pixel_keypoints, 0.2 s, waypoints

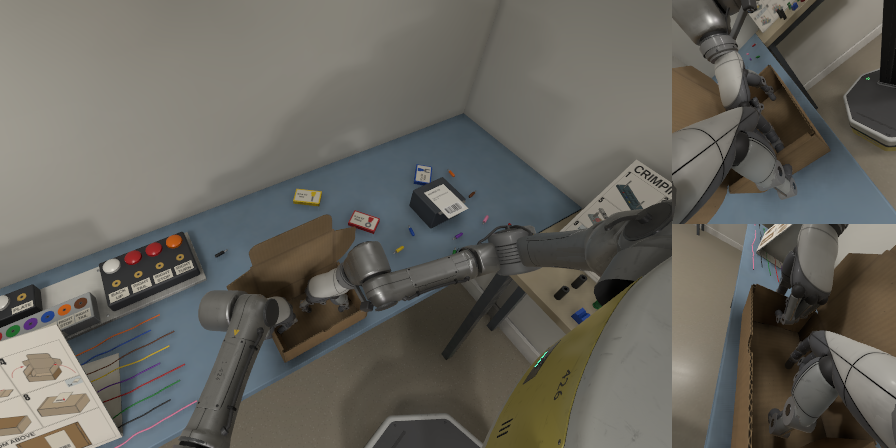R -27 221 978, 5 62 79, -100 1 6, 44, tips 12 10 131, 16 94 132, 7 47 80, -11 44 71. L -145 262 917, -17 61 78, -83 34 -44, 5, tips 17 -34 120, 20 -60 120, 7 -49 73, -11 -44 66. Base. Camera 927, 2 -61 -79

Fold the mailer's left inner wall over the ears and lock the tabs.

R484595511503627508475628511t500500500i500515499m500500500r500500500 L441637518437669520443664516t501487498i501505499m500500498r500499497 B500500500
